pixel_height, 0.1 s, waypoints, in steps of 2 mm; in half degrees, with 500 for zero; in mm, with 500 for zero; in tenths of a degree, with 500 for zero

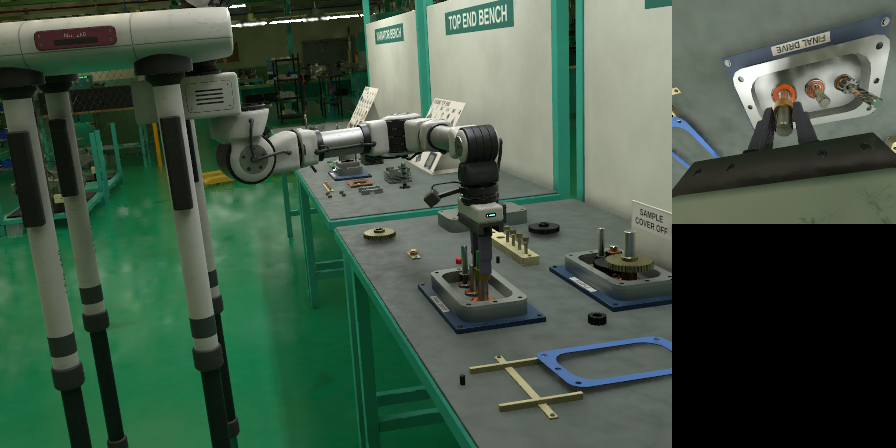R 235 399 1235, 0 100 0, -15 0 99, 26. Base. Camera 1309, -2 23 97, 100 9 0

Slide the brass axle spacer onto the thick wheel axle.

R481277443500500500474 B500500500
